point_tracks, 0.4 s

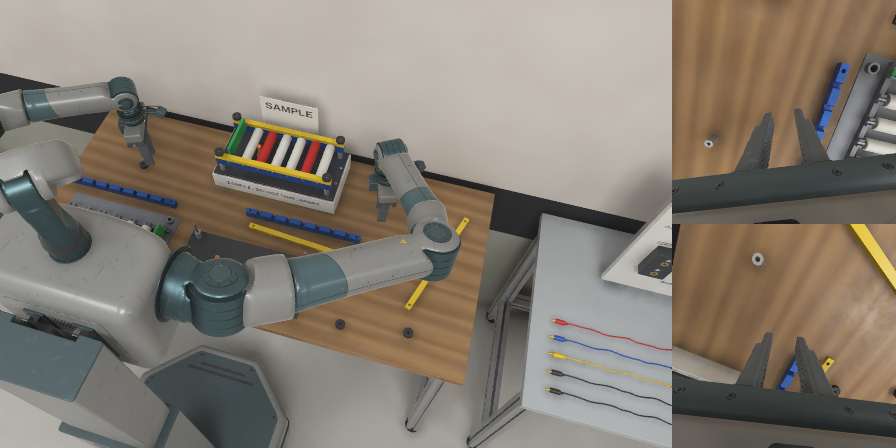R 129 -36 1586, -2 53 85, 3 85 -53, 35. L -560 -205 1669, -1 52 85, 12 85 -51, 32. Base. Camera 2235, 1 -52 -86
0: (384.3, 186.2, 1.484)
1: (379.5, 202.6, 1.600)
2: (380.9, 218.6, 1.571)
10: (137.5, 128.4, 1.567)
11: (148.7, 161.7, 1.656)
12: (149.7, 148.2, 1.682)
base: (0.000, 0.000, 0.000)

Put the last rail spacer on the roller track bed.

0: (416.2, 172.7, 1.523)
1: (410.2, 189.5, 1.640)
2: (411.4, 205.0, 1.611)
10: (127.3, 102.9, 1.631)
11: (138.6, 136.3, 1.720)
12: (139.7, 123.7, 1.747)
